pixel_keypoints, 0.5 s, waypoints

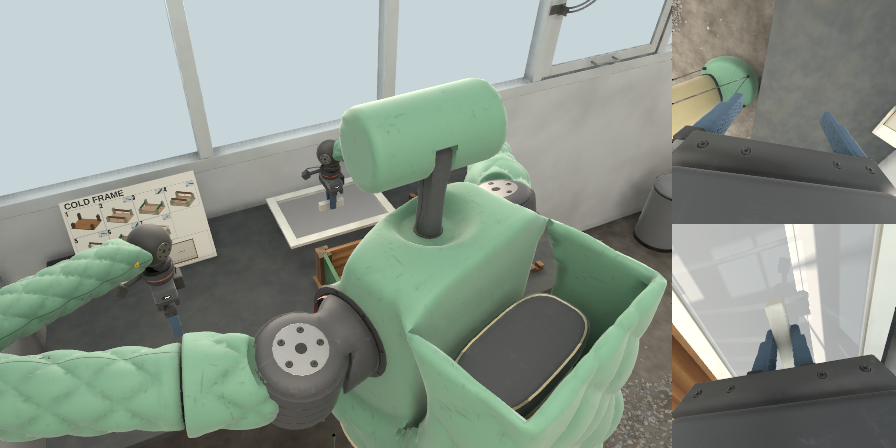R -16 -73 1872, 2 77 64, -38 -58 72, 20. L -373 204 1205, 3 77 63, -44 -56 70, 109. Base. Camera 1235, -3 -77 -63

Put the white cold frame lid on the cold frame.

R496401466498447471495443464 L324576500 B500500500
